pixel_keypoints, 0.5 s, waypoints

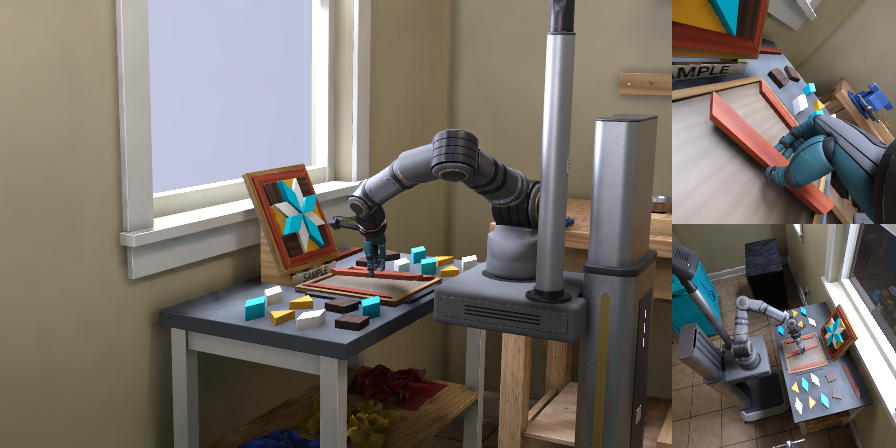R 91 111 2173, -1 99 17, 38 -15 91, 20, tips 13 22 105, 18 54 106, 4 55 105. Base. Camera 527, 1 -99 -17

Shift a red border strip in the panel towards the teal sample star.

R536493501535569504535566499t501505499i500496499m500499500 B501500500
